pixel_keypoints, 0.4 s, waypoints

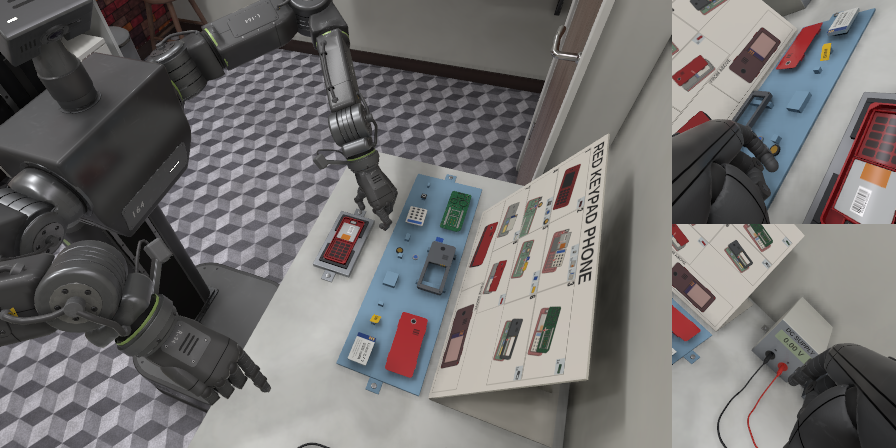R -130 180 535, 7 61 79, 93 25 -28, 61, tips 13 -11 103, 13 89 104, 5 37 63, -9 34 56, -18 33 50. L 75 -11 920, 0 64 77, -60 -62 51, 33, tips 13 -8 93, 13 -71 93, 5 -36 62, -8 -34 55, -18 -33 50. Camera 760, -7 -61 -78

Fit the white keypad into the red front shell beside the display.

R361657500364701501424737499t500500500i500500500m500500500r500500500l500500500 L568424501562471504565497502t500500500i500500500m500500500r500500499l500501499
